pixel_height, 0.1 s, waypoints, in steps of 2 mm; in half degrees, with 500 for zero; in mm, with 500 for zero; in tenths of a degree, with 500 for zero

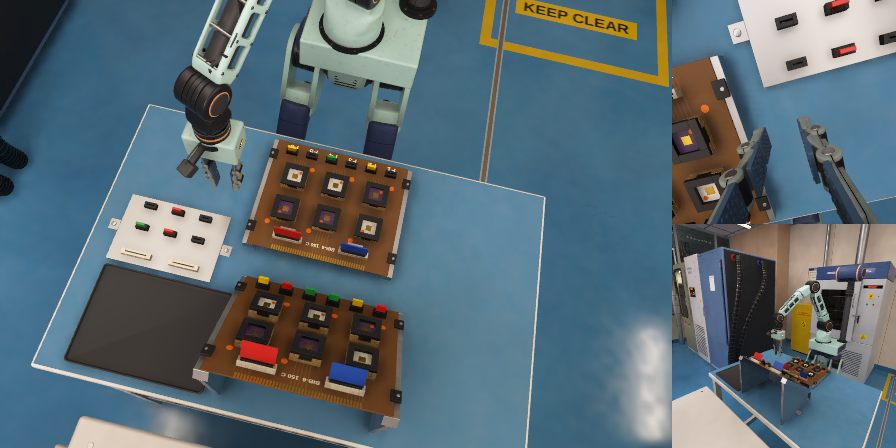R -155 976 518, 1 100 0, -98 1 22, 33. Base. Camera 1918, 7 91 40, 100 -7 0

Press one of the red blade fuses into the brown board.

R184193466498500501500 B500500500
